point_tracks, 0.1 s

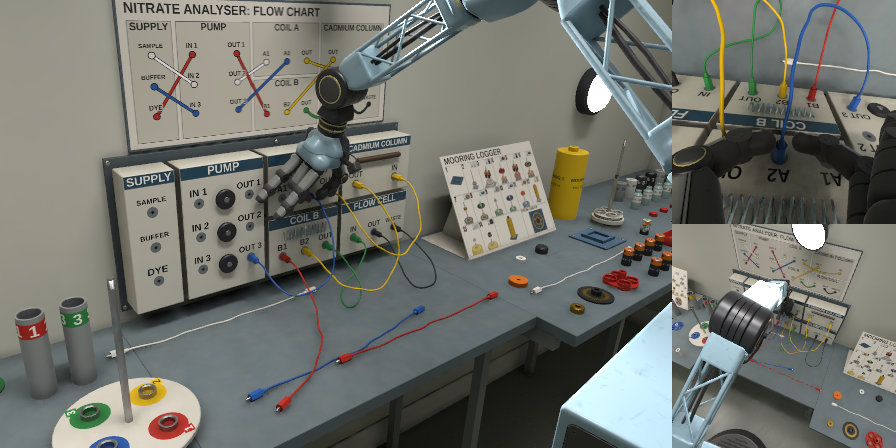R -52 -57 1269, -23 79 56, -76 22 -62, 16, tips 0 -21 158, 30 117 164, 0 19 160, -30 124 157. Base. Camera 652, 3 -93 -37
0: (323.8, 152.8, 1.202)
1: (318.3, 196.5, 1.281)
2: (305.9, 199.5, 1.258)
3: (0.000, -0.021, 0.158)
4: (0.030, 0.117, 0.164)
5: (0.000, 0.019, 0.160)
6: (-0.030, 0.124, 0.157)
base: (0.000, 0.000, 0.000)

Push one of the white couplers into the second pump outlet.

0: (323.8, 152.9, 1.202)
1: (318.4, 196.5, 1.281)
2: (305.8, 199.6, 1.258)
4: (0.030, 0.121, 0.161)
6: (-0.030, 0.125, 0.157)
